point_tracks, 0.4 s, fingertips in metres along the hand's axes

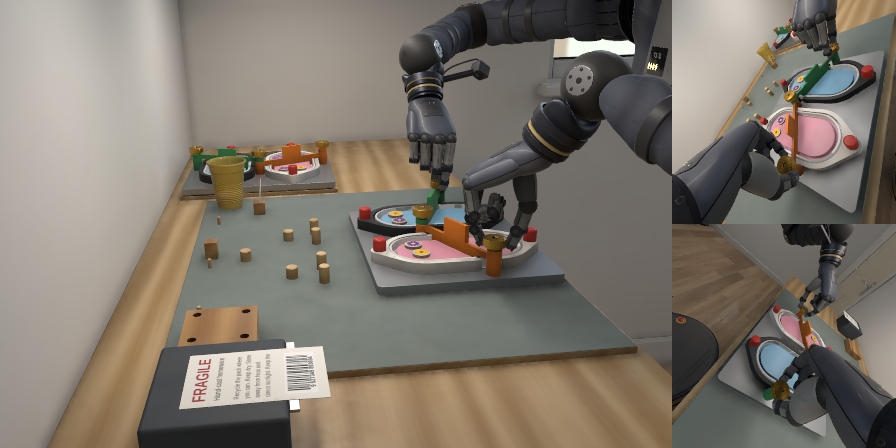R 172 -71 1053, 3 94 34, 7 33 -94, 11, tips 12 28 124, 16 65 125, 7 44 69, -10 40 61, -21 40 55. L 202 18 800, 3 95 32, 84 15 -53, 10, tips 20 -30 124, 15 -67 125, 6 -43 69, -10 -40 61, -21 -40 55. Base. Camera 360, -3 -94 -33
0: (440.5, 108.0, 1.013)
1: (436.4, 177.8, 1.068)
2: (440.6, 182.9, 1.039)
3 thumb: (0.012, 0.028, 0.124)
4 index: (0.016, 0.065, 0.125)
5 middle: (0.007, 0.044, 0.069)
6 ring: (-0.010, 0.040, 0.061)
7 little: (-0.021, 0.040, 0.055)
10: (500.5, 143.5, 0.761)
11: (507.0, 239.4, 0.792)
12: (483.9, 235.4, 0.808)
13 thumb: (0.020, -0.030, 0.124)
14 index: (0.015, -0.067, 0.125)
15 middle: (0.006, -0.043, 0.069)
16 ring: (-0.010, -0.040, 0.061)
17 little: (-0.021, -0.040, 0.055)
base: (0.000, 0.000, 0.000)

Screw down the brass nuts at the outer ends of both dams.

0: (440.3, 107.8, 1.013)
1: (441.3, 178.7, 1.061)
2: (436.2, 181.6, 1.046)
3 thumb: (0.019, 0.040, 0.121)
4 index: (0.017, 0.052, 0.122)
5 middle: (0.007, 0.044, 0.065)
6 ring: (-0.010, 0.041, 0.057)
7 little: (-0.021, 0.040, 0.052)
10: (499.7, 144.0, 0.760)
11: (498.6, 240.2, 0.791)
12: (489.7, 235.0, 0.808)
13 thumb: (0.014, -0.041, 0.121)
14 index: (0.017, -0.056, 0.122)
15 middle: (0.006, -0.043, 0.064)
16 ring: (-0.010, -0.040, 0.058)
17 little: (-0.021, -0.041, 0.052)
